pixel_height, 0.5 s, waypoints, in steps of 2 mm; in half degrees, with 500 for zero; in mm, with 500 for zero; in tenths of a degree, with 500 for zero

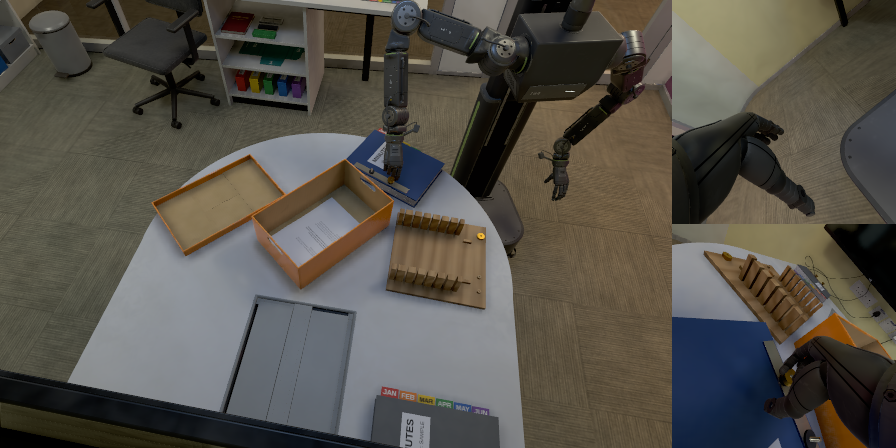R 223 1096 979, 0 100 0, 0 0 -100, 23, tips 12 13 105, 14 60 105, 6 36 62, -8 34 55, -18 33 50. L 971 1412 1175, 0 100 0, -9 0 100, 81, tips 13 10 103, 18 -89 104, 3 -90 105, -11 -90 102, -24 -88 86. Base. Camera 1914, 1 82 57, 100 -1 0

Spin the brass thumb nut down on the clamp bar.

R390174409500500500504t500501500i498507501m500500500r500500500l500500500 L549189251500500500500 B500500500
